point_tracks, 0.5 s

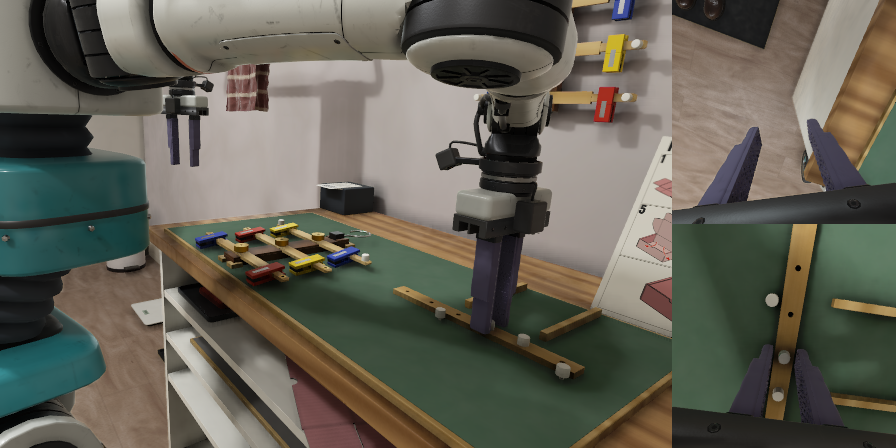R 196 120 591, -4 97 23, 81 -11 58, 27. L -396 -165 1218, -4 97 23, 91 13 -40, 54. Base. Camera 279, 4 -97 -23
0: (501.0, 225.8, 0.563)
1: (477.7, 321.5, 0.578)
2: (500.1, 313.3, 0.605)
10: (182.0, 113.0, 1.190)
11: (194.9, 161.1, 1.203)
12: (172.9, 158.9, 1.233)
base: (0.000, 0.000, 0.000)

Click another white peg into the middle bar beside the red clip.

0: (501.1, 218.5, 0.562)
1: (484.3, 312.2, 0.584)
2: (493.9, 308.8, 0.596)
